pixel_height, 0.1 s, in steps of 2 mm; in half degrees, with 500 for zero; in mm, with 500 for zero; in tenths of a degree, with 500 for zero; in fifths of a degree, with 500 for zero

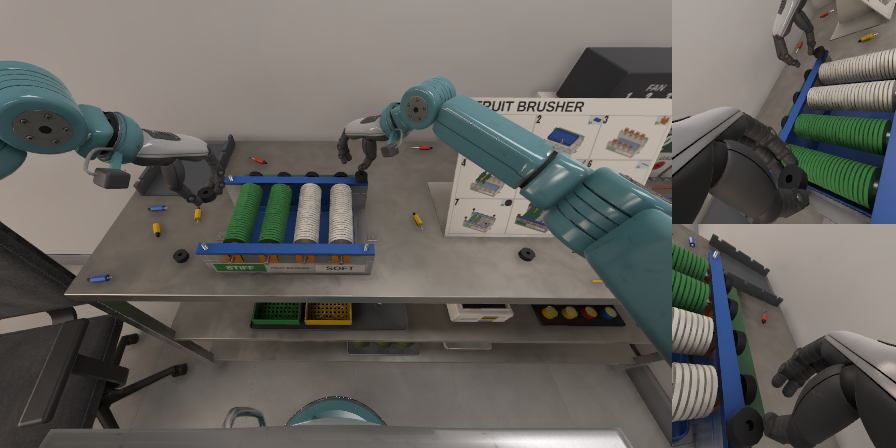R 45 387 490, -9 99 8, -73 -12 68, 28, tips 14 29 123, 24 72 125, 6 72 125. L -234 328 332, 0 100 0, -56 0 -83, 21, tips 15 -28 124, 24 -65 125, 6 -64 125. Base. Head 0 52. Camera 1359, 0 78 62, 100 0 0

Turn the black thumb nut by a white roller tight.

R360167485499500498507t498493501i500499500m500500500 L205192515500500500485t501482495i499510497m500508497 B500500500
